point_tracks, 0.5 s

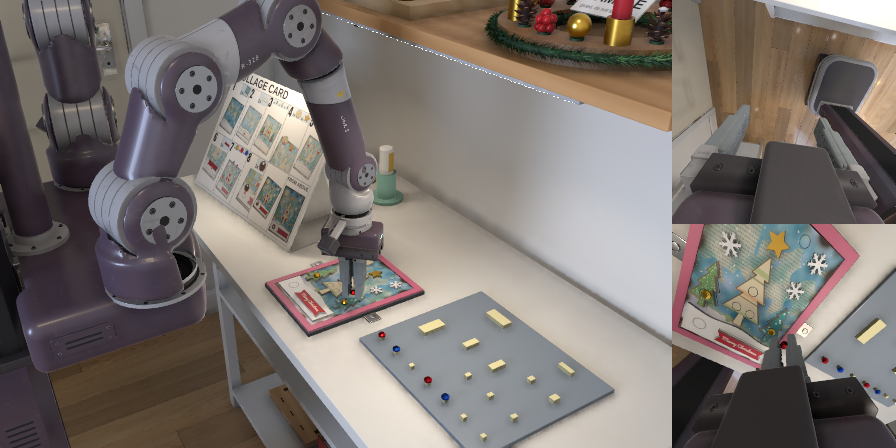R 30 109 1168, 3 88 48, 96 10 -24, 11. L -504 -109 1453, 3 88 48, 49 40 -77, 94. Base. Camera 1495, -3 -88 -48
0: (351.3, 225.4, 1.110)
1: (343.7, 285.6, 1.171)
2: (361.2, 287.9, 1.164)
10: (87.8, 118.7, 1.396)
11: (105.4, 181.6, 1.409)
12: (93.4, 163.2, 1.497)
base: (0.000, 0.000, 0.000)

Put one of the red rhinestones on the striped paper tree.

0: (333.7, 214.4, 1.160)
1: (329.8, 272.7, 1.220)
2: (340.6, 274.2, 1.215)
10: (87.8, 118.7, 1.396)
11: (105.3, 181.6, 1.409)
12: (93.3, 163.3, 1.497)
